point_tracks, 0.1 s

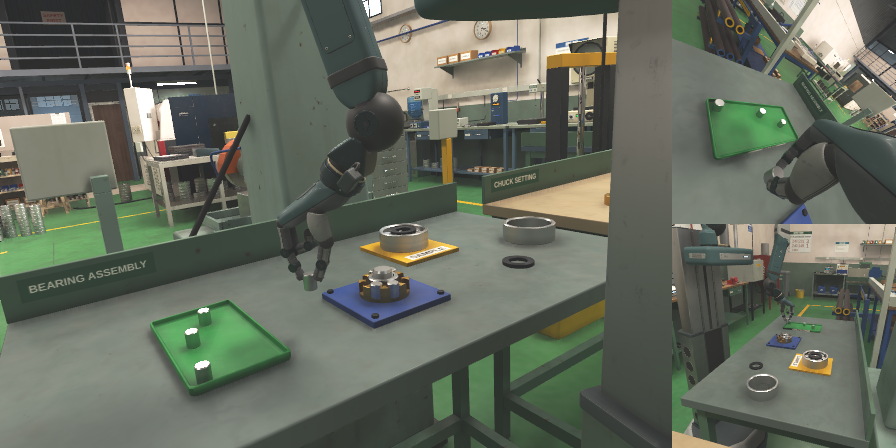R -41 70 676, 9 97 23, -92 -1 40, 6, tips 15 31 124, 16 60 126, 7 45 63. Base. Camera 318, -9 -97 -23
0: (298.7, 190.4, 0.649)
1: (315.3, 271.1, 0.671)
2: (299.4, 270.1, 0.681)
3: (0.015, 0.031, 0.124)
4: (0.016, 0.060, 0.126)
5: (0.007, 0.045, 0.063)
base: (0.000, 0.000, 0.000)

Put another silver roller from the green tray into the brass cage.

0: (328.7, 184.9, 0.681)
1: (342.0, 262.0, 0.704)
2: (330.9, 261.0, 0.714)
3: (0.017, 0.047, 0.119)
4: (0.018, 0.044, 0.120)
